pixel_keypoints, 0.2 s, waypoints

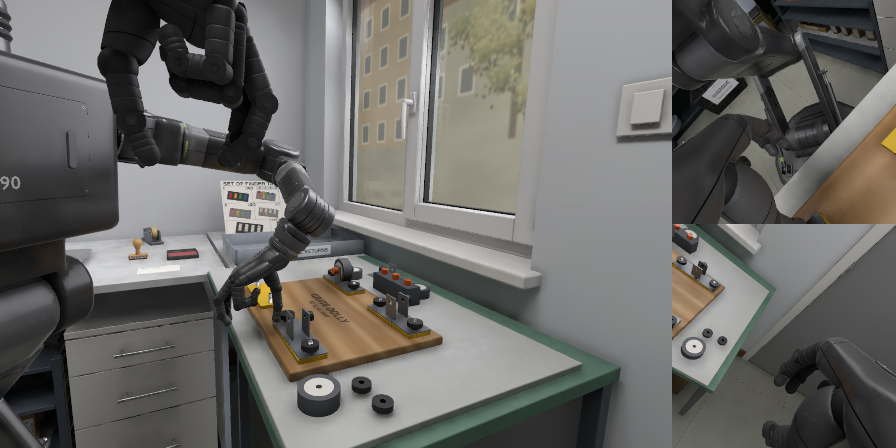R -101 -53 247, -2 99 15, 92 -5 39, 37, tips 15 21 124, 24 72 125, 6 73 125, -10 40 66, -22 39 59. L -156 171 668, -2 99 15, 98 -1 18, 73, tips 8 -4 124, 24 -92 126, 7 -92 125, -10 -40 66, -22 -39 60. Base. Camera 335, 2 -99 -15

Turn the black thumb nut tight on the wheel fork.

R345120505312382508393387501t500500500i500500500m500499500r500500500l500500500 L422538529447627528400631530t509500501i500501500m500500500r500499499l501499500 B500500500
